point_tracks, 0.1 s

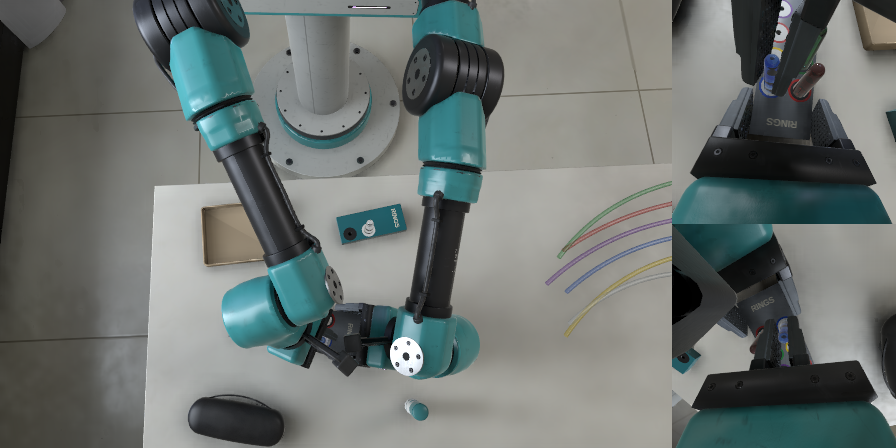R -23 187 832, 41 39 83, -39 89 -23, 13. L 13 184 872, -78 4 62, 15 -96 25, 70. Camera 913, -1 -24 -97
0: (284.7, 322.1, 0.733)
1: (324.8, 329.5, 0.836)
2: (316.9, 348.6, 0.828)
10: (403.7, 338.8, 0.797)
11: (346.2, 305.3, 0.883)
12: (338.6, 358.9, 0.861)

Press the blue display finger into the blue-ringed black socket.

0: (284.5, 322.0, 0.731)
1: (323.3, 333.1, 0.832)
2: (318.4, 344.8, 0.828)
10: (402.4, 338.4, 0.805)
11: (344.9, 309.7, 0.889)
12: (338.6, 354.0, 0.870)
